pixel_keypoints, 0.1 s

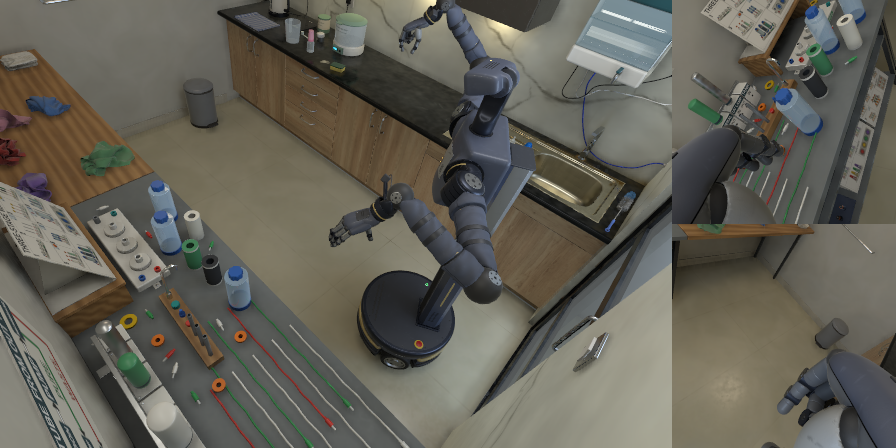R 309 -753 1611, -10 73 68, -91 -34 23, 15, tips 15 25 124, 15 68 125, 6 43 74, -10 40 66, -21 39 60. L 48 42 1144, -11 66 74, 99 2 13, 96, tips 15 12 123, 21 -106 124, 4 -106 125, -13 -107 122, -28 -104 102. Base. Camera 2079, 11 -67 -74

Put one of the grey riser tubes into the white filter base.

R571206519569252516561249516t500500500i500500500m500500500r500500500l500500500 L520479500
